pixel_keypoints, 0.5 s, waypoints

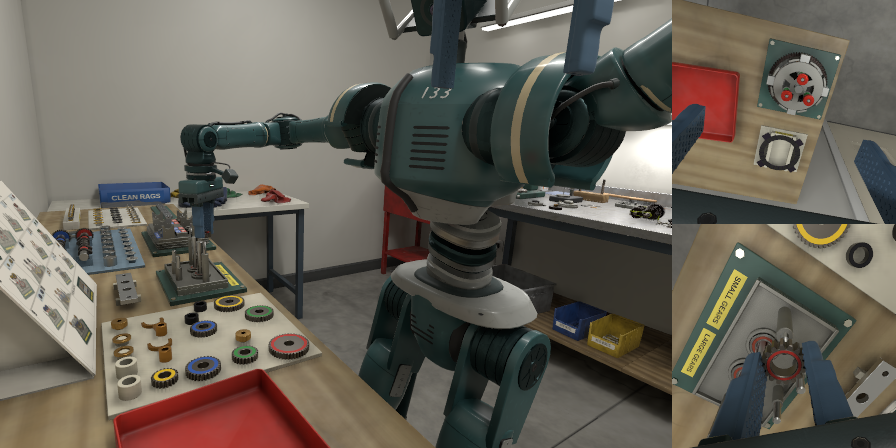R -306 16 914, -3 97 23, -23 21 -95, 28. L 128 -122 305, -3 97 23, 51 21 -83, 110. Base. Camera 379, 3 -97 -23

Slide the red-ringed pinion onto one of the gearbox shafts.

R361434547366506531360509561 B500500500
